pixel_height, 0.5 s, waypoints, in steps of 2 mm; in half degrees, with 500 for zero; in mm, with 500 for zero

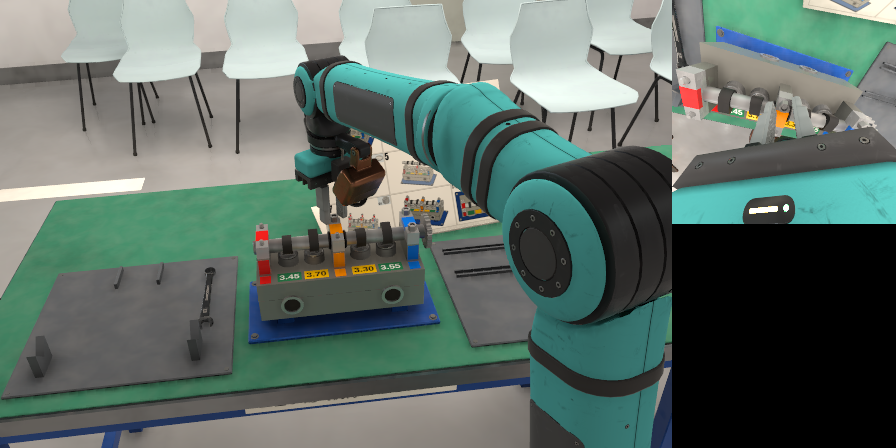R -30 543 904, 0 100 0, 82 0 57, 24. Camera 1500, -3 53 85, 100 5 0

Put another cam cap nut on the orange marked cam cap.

R370185497500471500503
